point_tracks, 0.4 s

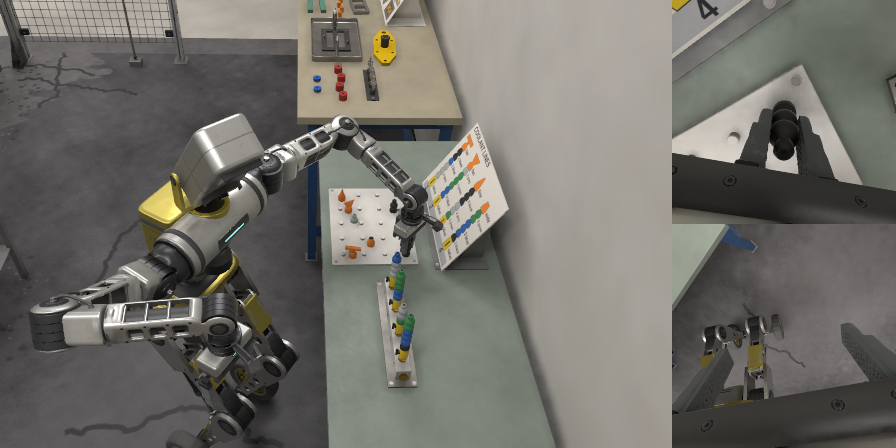R -215 311 1247, -3 72 70, -50 59 -63, 110. L 222 72 1931, -3 71 70, -65 52 -55, 24. Base. Camera 2193, 3 -72 -70
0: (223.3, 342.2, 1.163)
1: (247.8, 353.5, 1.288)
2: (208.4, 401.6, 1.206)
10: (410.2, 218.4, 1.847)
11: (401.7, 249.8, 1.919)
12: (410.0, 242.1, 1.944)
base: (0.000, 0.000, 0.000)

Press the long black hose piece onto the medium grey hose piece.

0: (223.2, 342.2, 1.163)
1: (247.7, 353.5, 1.288)
2: (208.3, 401.6, 1.206)
10: (412.2, 207.6, 1.813)
11: (405.8, 237.8, 1.892)
12: (409.6, 234.4, 1.903)
